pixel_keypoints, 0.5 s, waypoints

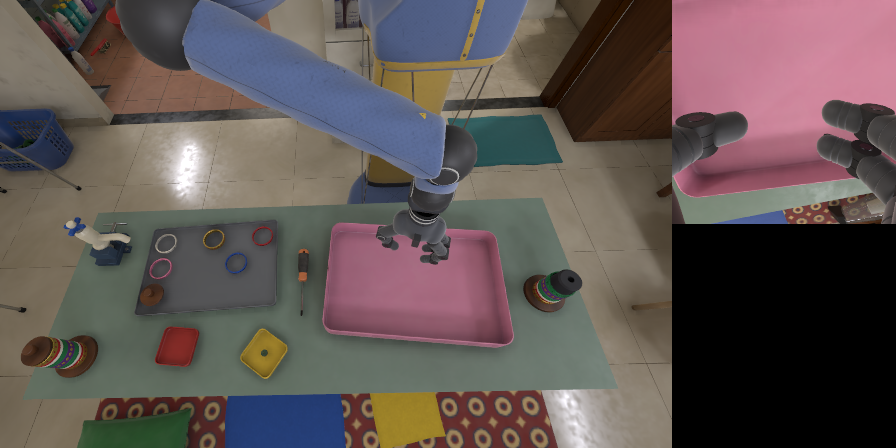R 188 67 784, 6 49 87, 96 22 -19, 56, tips 0 -40 165, 15 38 166, -15 38 167. Base. Camera 914, -4 -48 -88

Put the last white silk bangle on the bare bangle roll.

R491489530480515530509532523t500500501i500500500m500500500 B500500500
